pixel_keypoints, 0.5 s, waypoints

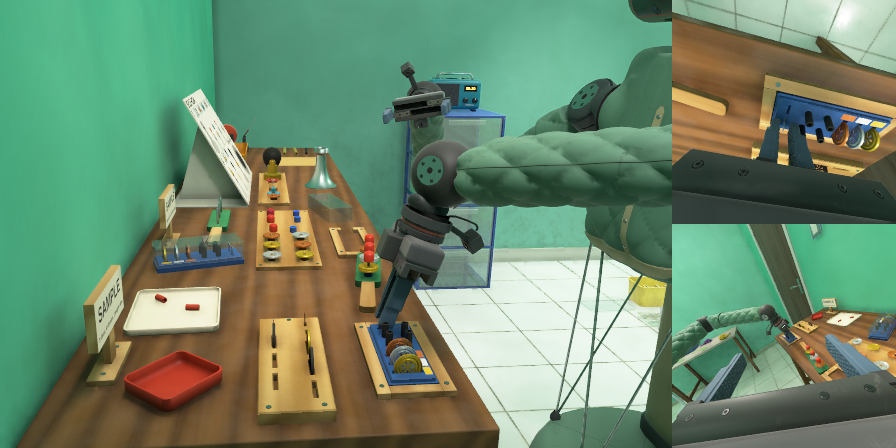R 163 -228 1270, -23 33 -92, -95 10 28, 110. L 69 125 842, -35 91 21, 12 27 -96, 13. Base. Camera 383, 2 -96 -27

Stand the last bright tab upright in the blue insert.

R583321500 L562468507538598495528586492
